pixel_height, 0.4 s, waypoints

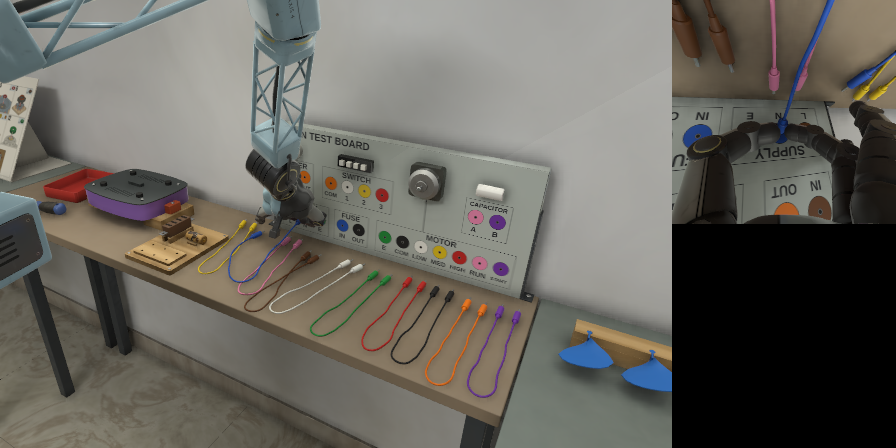R -83 537 1084, 13 73 67, -94 -13 32, 4, tips 0 -17 158, 30 94 176, 0 11 162, -30 94 177. Camera 601, 1 45 89, 100 -2 0

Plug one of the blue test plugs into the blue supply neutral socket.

R295220063500500500496t500514491i500495503m500475482r500495502
